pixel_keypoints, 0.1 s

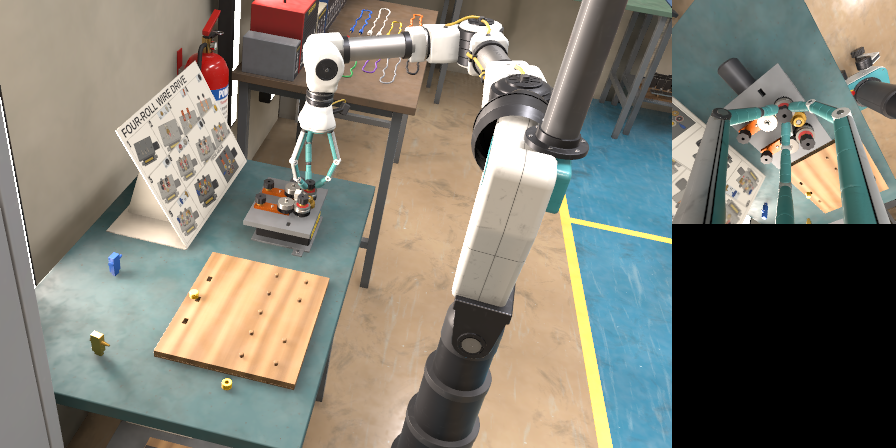R -61 -98 1526, -12 82 56, 21 57 -79, 20, tips 0 -16 199, 16 5 200, -13 11 199. Camera 918, 12 -81 -57

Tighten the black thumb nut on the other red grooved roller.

R478368500472429502475444498t500497500i502503500m497501500
